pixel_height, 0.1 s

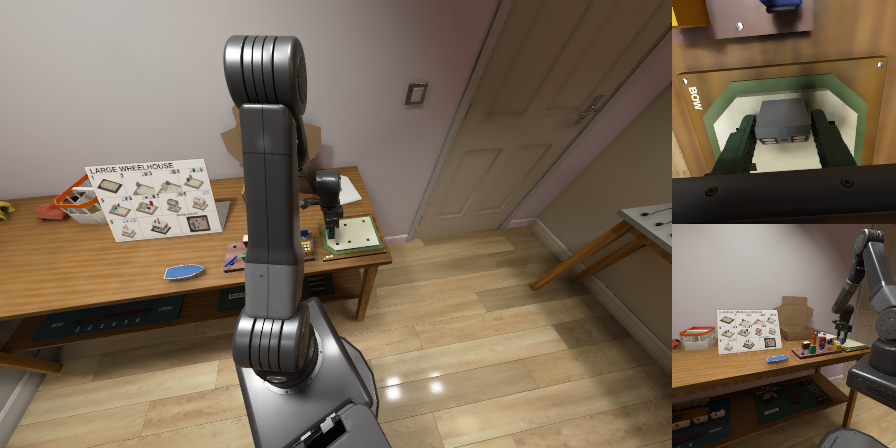R -21 660 538, 0 100 0, -16 0 99, 47. Base. Camera 716, 0 76 65, 100 0 0

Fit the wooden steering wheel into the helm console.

R330228063500500500506 B500500500
